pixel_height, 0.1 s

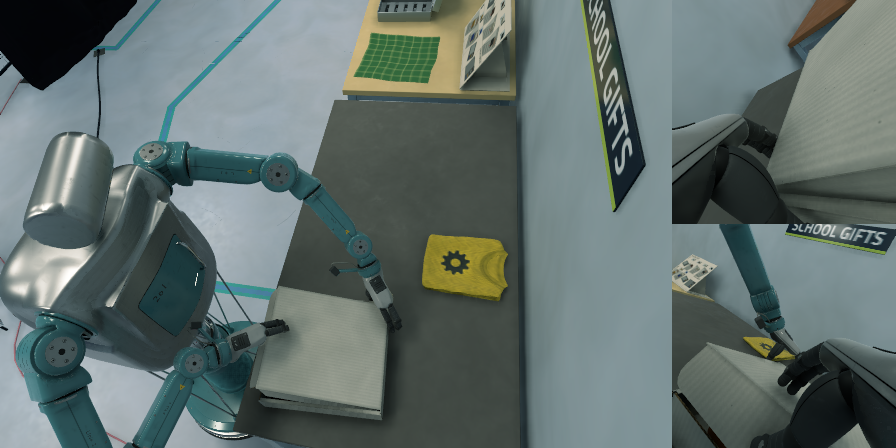R -318 1085 427, 29 87 41, 90 -39 19, 60, tips 16 10 125, 21 84 125, 5 84 125. L -28 1185 505, 4 99 -12, -52 12 85, 96, tips 15 12 123, 22 -106 124, 4 -107 125. Base. Camera 1230, -11 82 57, 99 13 0

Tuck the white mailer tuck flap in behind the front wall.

R272331140500499499499t499501500i500501500m500500500 L381312045t500500500i500500500m500501500 B500500500
